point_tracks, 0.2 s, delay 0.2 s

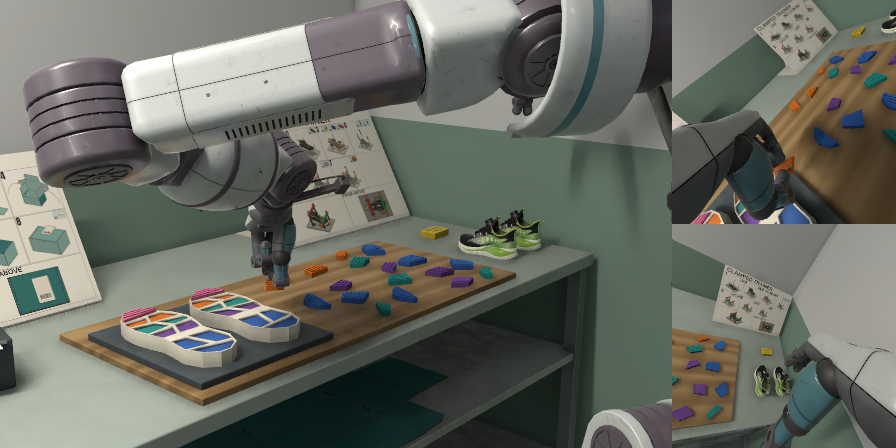R 388 -216 1726, -1 97 24, -31 -23 92, 119, tips 21 -14 152, 30 130 154, 6 130 155. L -104 100 1512, 0 97 24, 37 22 -90, 5, tips 24 -39 134, 27 -73 136, 9 -56 78. Base. Camera 539, 0 -97 -24
0: (542.5, 45.4, 1.697)
1: (558.1, 114.0, 1.662)
2: (520.4, 105.4, 1.790)
3: (0.021, -0.014, 0.152)
4: (0.030, 0.130, 0.154)
5: (0.006, 0.130, 0.155)
10: (271.1, 213.1, 1.483)
11: (274.8, 285.2, 1.501)
12: (270.2, 281.0, 1.523)
13: (0.024, -0.039, 0.134)
14: (0.027, -0.073, 0.136)
15: (0.009, -0.056, 0.078)
base: (0.000, 0.000, 0.000)

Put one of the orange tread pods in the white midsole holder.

0: (542.4, 45.4, 1.697)
1: (558.2, 114.0, 1.662)
2: (520.5, 105.4, 1.790)
10: (200.6, 221.4, 1.428)
11: (205.9, 295.8, 1.448)
12: (200.2, 292.6, 1.464)
13: (0.024, -0.046, 0.131)
14: (0.027, -0.067, 0.134)
